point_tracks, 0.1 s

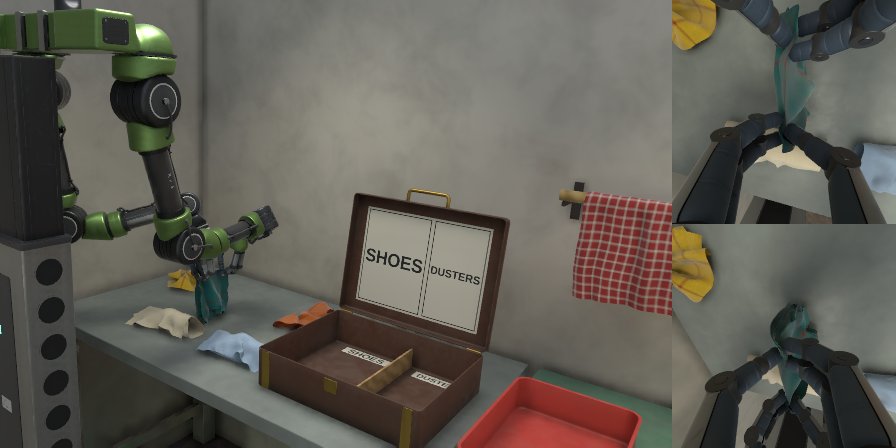R -363 150 1893, -39 88 28, 74 48 -46, 0, tips 0 -10 144, 12 8 145, -12 5 147. L -417 165 1821, -13 87 48, 77 40 -50, 0, tips 0 8 144, 12 -10 147, -12 -7 145. Base. Camera 1532, 5 -97 -23
0: (236.0, 237.1, 1.859)
1: (221.3, 267.7, 1.898)
2: (225.3, 270.9, 1.889)
3: (0.000, -0.010, 0.144)
4: (0.012, 0.008, 0.145)
5: (-0.012, 0.005, 0.147)
10: (202.3, 243.1, 1.764)
11: (203.5, 277.2, 1.816)
12: (199.3, 274.4, 1.826)
13: (0.000, 0.008, 0.144)
14: (0.012, -0.010, 0.147)
15: (-0.012, -0.007, 0.145)
base: (0.000, 0.000, 0.000)

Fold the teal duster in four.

0: (239.8, 241.9, 1.853)
1: (224.4, 272.0, 1.892)
2: (228.4, 275.3, 1.883)
3: (0.000, 0.000, 0.140)
4: (0.012, 0.003, 0.143)
5: (-0.012, -0.006, 0.142)
10: (205.9, 248.6, 1.755)
11: (206.3, 282.4, 1.808)
12: (202.1, 279.5, 1.818)
13: (0.000, -0.001, 0.140)
14: (0.012, 0.002, 0.142)
15: (-0.012, -0.001, 0.143)
